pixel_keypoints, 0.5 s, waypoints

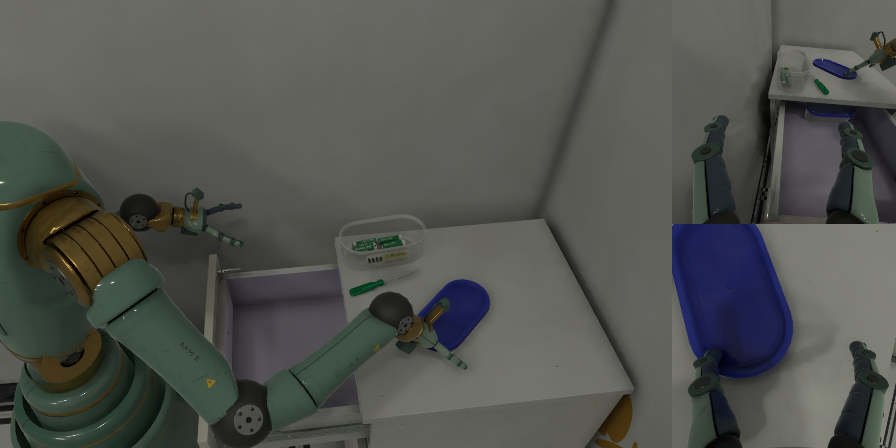R 179 203 946, 57 41 72, 52 50 -69, 83, tips 0 -55 93, 0 55 93. L -182 0 1032, 94 11 31, 14 70 -70, 83, tips 0 50 96, 0 -49 97. Camera 1481, -1 -70 -71

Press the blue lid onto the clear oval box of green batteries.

R570633481585636483625694482t500500500i500500500 L335486501402529500401470500
